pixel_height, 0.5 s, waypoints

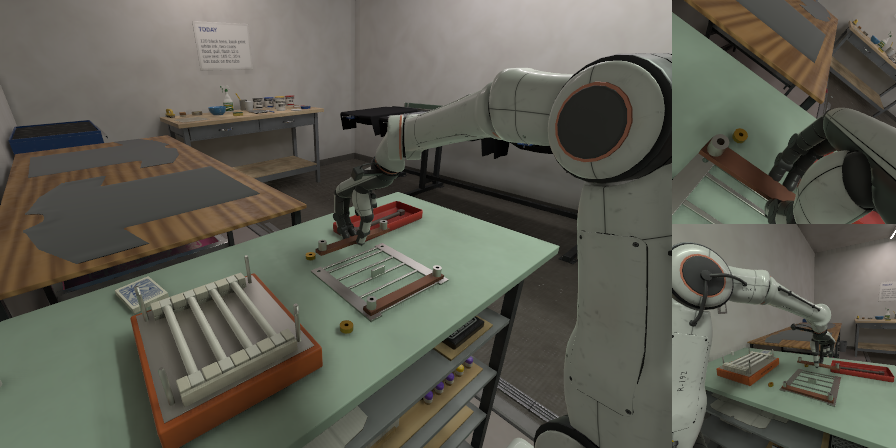R 40 394 778, 1 100 -2, -60 2 80, 19, tips 21 46 176, 34 86 178, 9 86 178, -15 59 83, -31 58 75. Base. Camera 468, -1 42 91, 100 2 0

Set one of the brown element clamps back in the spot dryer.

R352227098500500500485t502517495i498491497m500490495r500502498l501501498 B500500500
